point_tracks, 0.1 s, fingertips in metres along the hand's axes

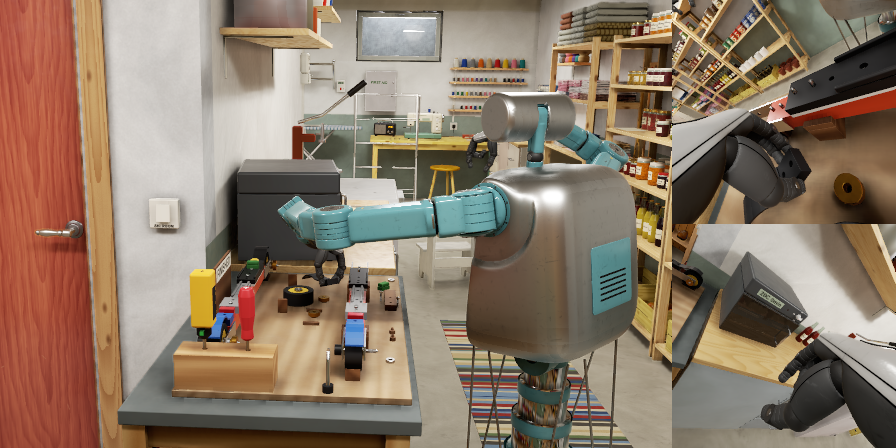R 439 -179 2182, -16 94 30, -83 -30 48, 21, tips 15 22 125, 15 72 126, 6 44 74. L -19 151 1934, -3 97 24, -81 12 -58, 29, tips 15 -24 124, 23 -69 125, 6 -69 125. Base. Camera 1495, 1 -98 -21
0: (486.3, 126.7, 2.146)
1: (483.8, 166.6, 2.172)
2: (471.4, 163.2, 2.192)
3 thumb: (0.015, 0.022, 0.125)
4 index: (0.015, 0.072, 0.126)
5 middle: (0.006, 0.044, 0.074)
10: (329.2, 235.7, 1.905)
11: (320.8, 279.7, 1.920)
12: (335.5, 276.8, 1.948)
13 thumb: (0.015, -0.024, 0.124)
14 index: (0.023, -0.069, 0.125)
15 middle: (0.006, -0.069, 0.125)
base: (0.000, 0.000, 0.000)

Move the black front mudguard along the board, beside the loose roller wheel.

0: (486.4, 126.7, 2.145)
1: (483.8, 166.6, 2.172)
2: (471.4, 163.2, 2.192)
3 thumb: (0.016, 0.021, 0.125)
10: (329.5, 237.9, 1.907)
11: (322.9, 281.3, 1.925)
12: (333.3, 279.3, 1.945)
13 thumb: (0.019, -0.062, 0.108)
14 index: (0.021, -0.048, 0.118)
15 middle: (0.005, -0.050, 0.117)
